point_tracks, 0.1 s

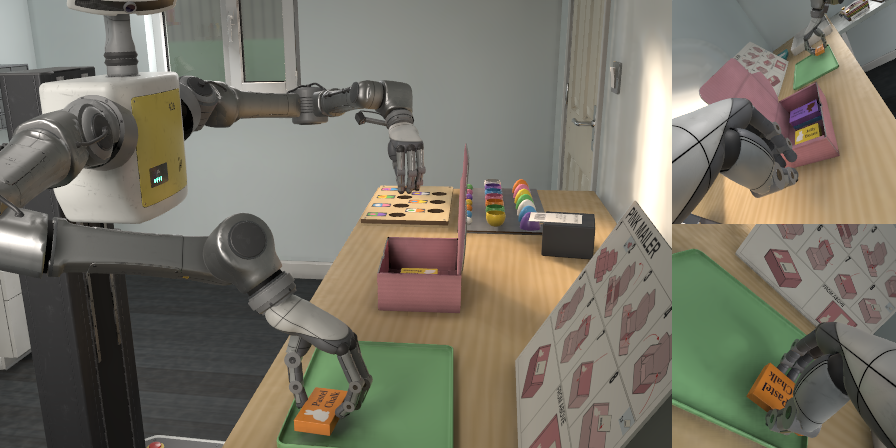R -13 231 902, 1 98 19, 97 4 -24, 44, tips 13 19 134, 25 79 136, 6 79 135, -11 77 131. L 151 -84 1526, 6 99 11, -17 -10 98, 6, tips 17 -39 134, 25 -61 135, 7 -61 136, -11 -62 131. Base. Camera 1347, -3 -96 -28
0: (323.8, 311.1, 0.879)
1: (302.1, 395.3, 0.910)
2: (348.9, 400.0, 0.894)
3: (0.013, 0.019, 0.134)
4: (0.025, 0.079, 0.136)
5: (0.006, 0.079, 0.135)
6: (-0.011, 0.077, 0.131)
10: (400.0, 131.7, 1.513)
11: (401.0, 185.3, 1.539)
12: (404.2, 185.8, 1.514)
13: (0.017, -0.039, 0.134)
14: (0.025, -0.061, 0.135)
15: (0.007, -0.061, 0.136)
16: (-0.011, -0.062, 0.131)
base: (0.000, 0.000, 0.000)

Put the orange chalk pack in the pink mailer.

0: (323.9, 278.1, 0.870)
1: (307.3, 364.8, 0.900)
2: (343.8, 368.0, 0.888)
3: (0.013, 0.031, 0.132)
4: (0.024, 0.073, 0.134)
5: (0.006, 0.077, 0.135)
6: (-0.011, 0.075, 0.131)
10: (399.8, 131.5, 1.514)
11: (400.9, 185.2, 1.539)
12: (404.0, 185.6, 1.514)
13: (0.016, -0.039, 0.135)
15: (0.007, -0.062, 0.136)
